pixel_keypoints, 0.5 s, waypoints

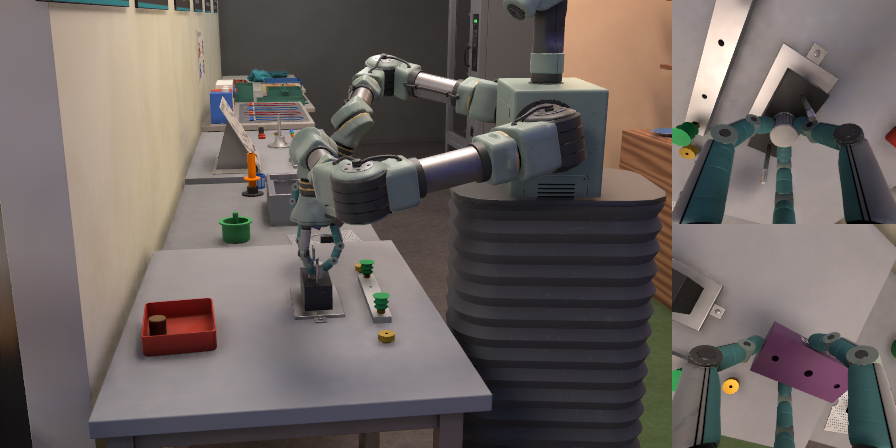R -58 -19 1761, -40 89 22, -11 -29 95, 59, tips 0 -34 146, 34 20 147, -33 20 147. L -42 84 1562, 1 96 27, -40 25 -88, 25, tips 0 21 145, 18 -10 146, -18 -10 146. Base. Camera 579, -1 -96 -27

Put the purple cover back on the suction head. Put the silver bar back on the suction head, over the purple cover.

R495416500476491504473480496t500507498i480493494m521494493 L478488503476575507482568499t500479490i473515482m527517481 B500500500
